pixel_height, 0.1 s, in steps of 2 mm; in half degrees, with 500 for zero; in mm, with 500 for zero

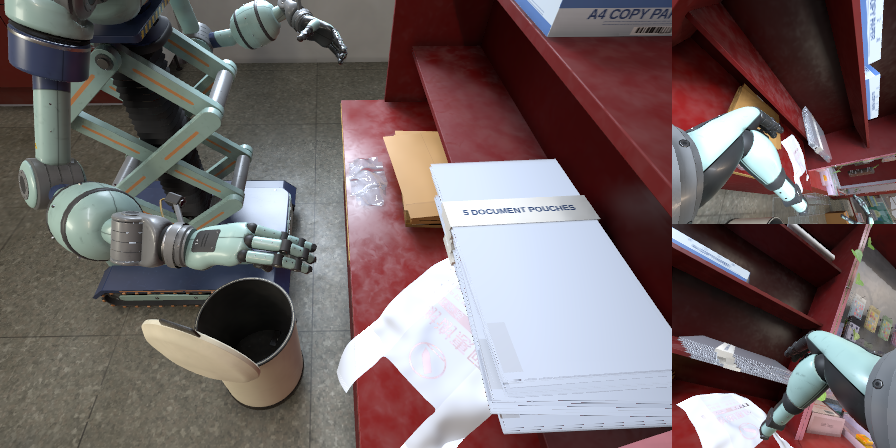R -77 469 327, 76 65 5, 64 -73 -25, 96, tips 15 -12 123, 21 106 124, 4 106 125, -13 107 122. L -36 450 1004, -3 1 -100, -95 -30 2, 96, tips 15 12 123, 21 -106 124, 4 -106 125, -13 -107 122. Camera 1210, 0 76 65, 100 0 0

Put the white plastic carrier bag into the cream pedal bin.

R292260370483499507500 L321044380
